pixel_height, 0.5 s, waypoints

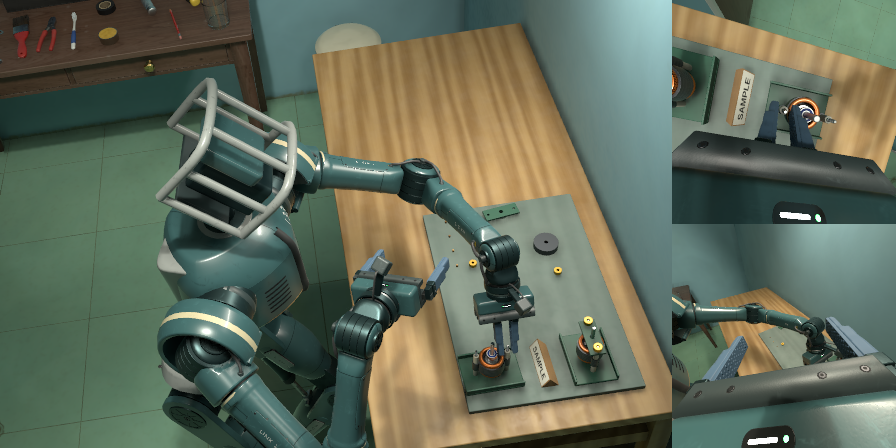R 11 1203 965, 43 25 87, 90 -21 -39, 110. L 194 1538 1001, 6 90 -43, -99 0 -13, 17. Base. Camera 1635, -7 75 66, 100 10 0

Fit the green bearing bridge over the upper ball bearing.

L504317120499498500540 B500500500
